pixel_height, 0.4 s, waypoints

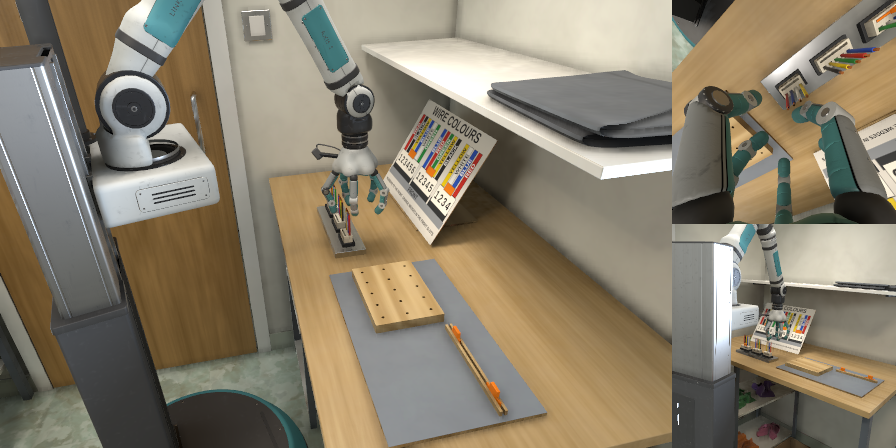R 27 496 1005, -1 100 0, 98 1 20, 94, tips 0 -54 147, 27 -9 147, 33 45 147, -32 45 146, -27 -9 147. Base. Camera 630, -2 48 88, 100 4 0

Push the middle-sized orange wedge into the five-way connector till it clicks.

R385236120499500500499t500500500i500500500m499500500r500500500l500500500
